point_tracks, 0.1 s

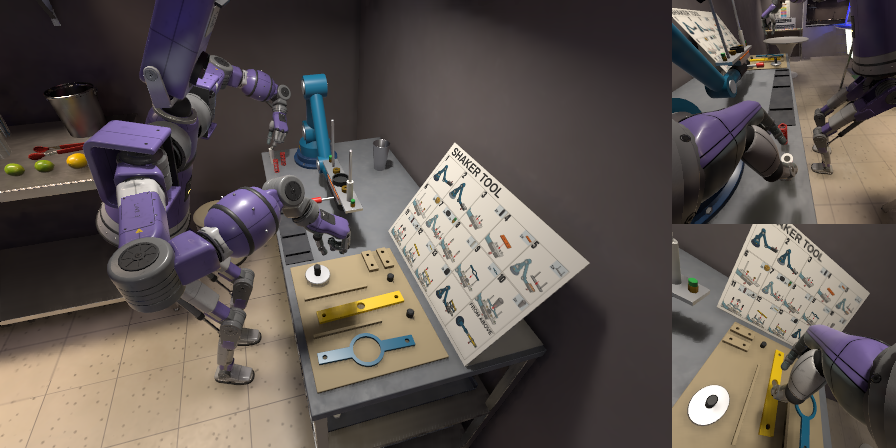R -7 66 853, 1 75 66, 100 -6 6, 16, tips 15 25 124, 15 68 126, 6 43 74, -10 40 66. L -284 -350 1483, -42 82 38, -50 -56 66, 20, tips 15 -22 124, 15 -72 126, 6 -43 74, -10 -40 66. Base. Camera 796, -1 -76 -65
0: (331.8, 212.1, 0.774)
1: (325.3, 249.5, 0.852)
2: (339.5, 248.6, 0.854)
3: (0.015, 0.025, 0.124)
4: (0.015, 0.068, 0.126)
5: (0.006, 0.043, 0.074)
6: (-0.010, 0.040, 0.066)
10: (279.9, 117.2, 1.437)
11: (268.3, 141.2, 1.496)
12: (271.7, 144.9, 1.469)
13: (0.015, -0.022, 0.124)
14: (0.015, -0.072, 0.126)
15: (0.006, -0.043, 0.074)
16: (-0.010, -0.040, 0.066)
base: (0.000, 0.000, 0.000)

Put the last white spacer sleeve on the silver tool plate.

0: (331.8, 212.1, 0.775)
1: (325.2, 249.5, 0.852)
2: (339.5, 248.6, 0.854)
10: (280.1, 118.4, 1.440)
11: (268.5, 142.2, 1.499)
12: (271.9, 146.0, 1.473)
14: (0.015, -0.072, 0.125)
15: (0.006, -0.044, 0.074)
16: (-0.010, -0.040, 0.065)
